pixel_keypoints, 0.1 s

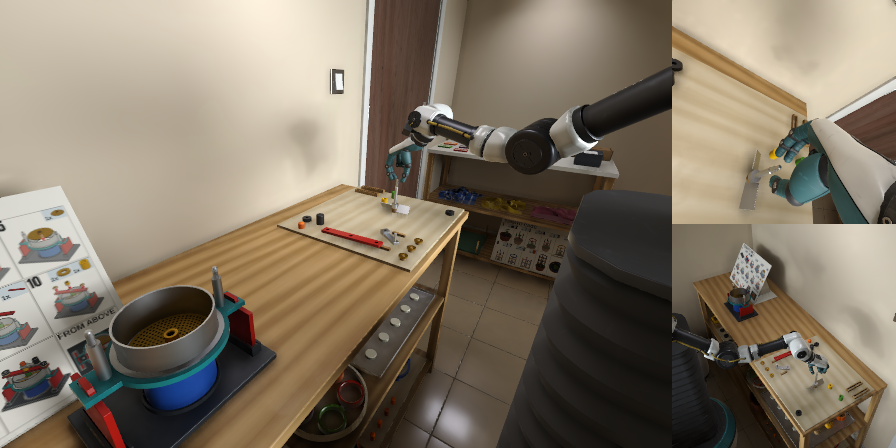R 203 -154 1053, -1 91 41, -64 -33 70, 25, tips 15 27 124, 24 67 125, 6 67 125, -10 41 66, -21 39 60. Base. Camera 425, 2 -91 -41

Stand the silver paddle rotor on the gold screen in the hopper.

R563387511566443508553438514t500500500r500500500l501500500 B500500500
